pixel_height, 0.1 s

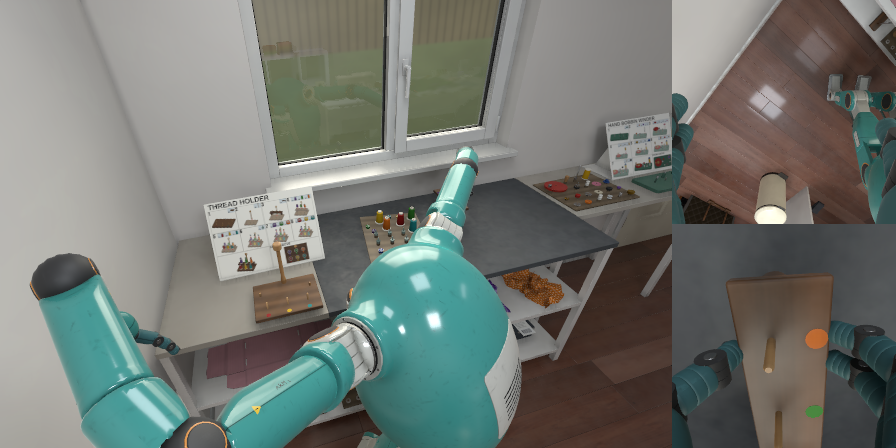R 504 807 1326, -1 100 0, -98 -1 -22, 55, tips 0 -36 145, 12 36 146, -12 36 146. L -383 533 340, 0 100 0, 60 0 80, 126, tips 0 75 145, 12 -74 147, -12 -74 147. Base. Camera 892, -3 56 83, 100 6 0

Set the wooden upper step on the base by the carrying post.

R456202086500500500485t500540484i500467490m500467490 L133378359 B500500500
